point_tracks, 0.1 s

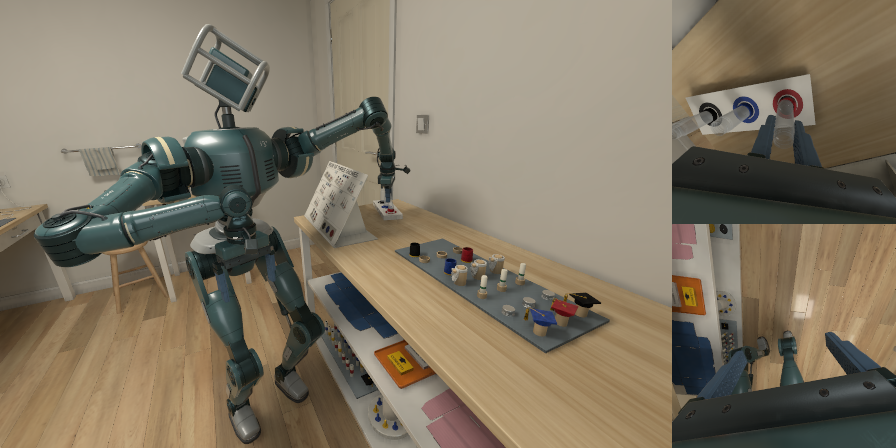R -205 146 719, 5 94 34, -73 27 -63, 110. L 248 -121 1420, 12 86 50, -32 51 -80, 25. Base. Camera 484, -5 -94 -34
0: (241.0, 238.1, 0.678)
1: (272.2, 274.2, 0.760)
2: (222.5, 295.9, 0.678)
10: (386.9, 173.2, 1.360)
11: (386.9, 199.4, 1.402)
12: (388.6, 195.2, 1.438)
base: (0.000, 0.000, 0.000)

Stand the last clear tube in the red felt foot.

0: (241.0, 238.1, 0.678)
1: (272.2, 274.2, 0.760)
2: (222.5, 296.0, 0.678)
10: (387.0, 174.2, 1.361)
11: (387.1, 200.0, 1.406)
12: (388.6, 196.3, 1.437)
